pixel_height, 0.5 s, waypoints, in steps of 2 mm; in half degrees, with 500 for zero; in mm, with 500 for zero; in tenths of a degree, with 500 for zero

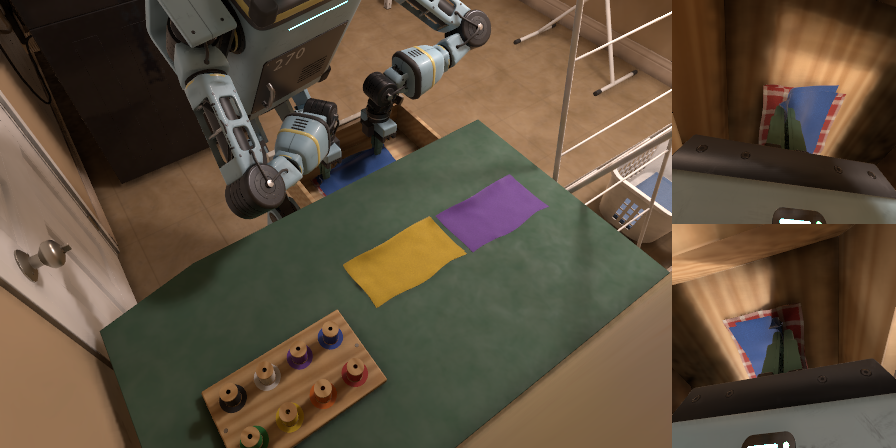R -30 933 844, 4 100 -4, -55 6 83, 3. L 123 937 944, 3 100 -6, 53 -7 -84, 2. Base. Camera 1645, 0 81 58, 100 0 0

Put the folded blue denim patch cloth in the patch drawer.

R324173356500500500509 L376149354500500500515 B500500500
